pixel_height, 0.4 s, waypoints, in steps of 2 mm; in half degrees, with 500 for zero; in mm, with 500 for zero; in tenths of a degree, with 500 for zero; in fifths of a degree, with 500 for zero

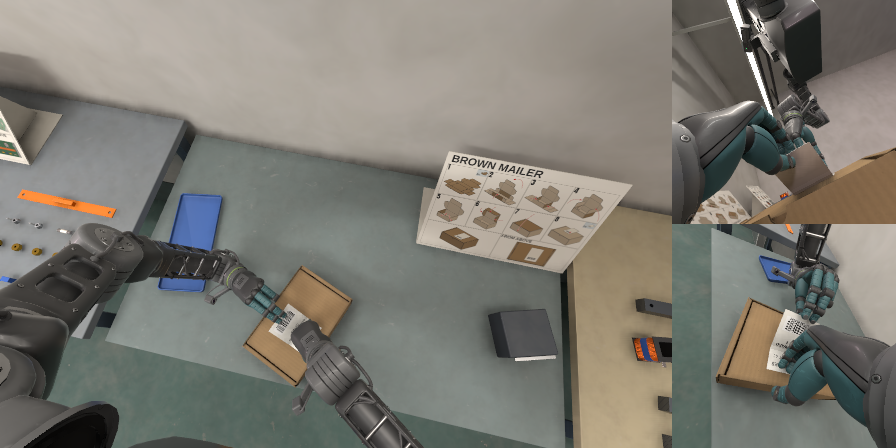R -56 836 8, 12 98 -15, -60 20 77, 30, tips 15 24 124, 21 69 125, 4 69 125, -13 70 122. L -133 798 80, 80 27 -54, -23 96 14, 9, tips 16 -32 125, 24 -56 125, 7 -57 126, -11 -43 56. Base. Head 26 69. Camera 1718, 0 93 36, 100 0 0

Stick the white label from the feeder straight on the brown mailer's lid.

R309347438499499500505t500500500i500509501m500500500 L256293471500500500540t498522498i500482500m499482500r501503509 B500500500
